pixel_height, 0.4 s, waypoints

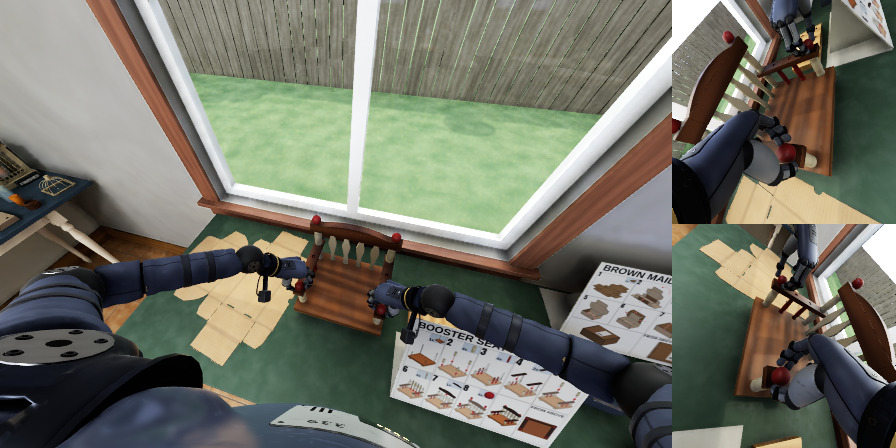R 139 702 259, 0 100 1, -79 0 61, 30, tips 15 24 124, 24 69 125, 6 70 125, -10 41 59, -21 40 53. L -121 701 335, 0 100 0, -94 0 -33, 32, tips 15 -23 125, 24 -70 125, 7 -70 125, -10 -42 62, -22 -40 56. Base. Head 14 49. Camera 877, 0 76 65, 100 0 0

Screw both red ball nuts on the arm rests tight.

R381308175499437500500t500500500i500501500m500499500r500500503l501499503 L298285176500438500500t501499500i500500500m500500500r500500502l500500502 B500500500 E500500
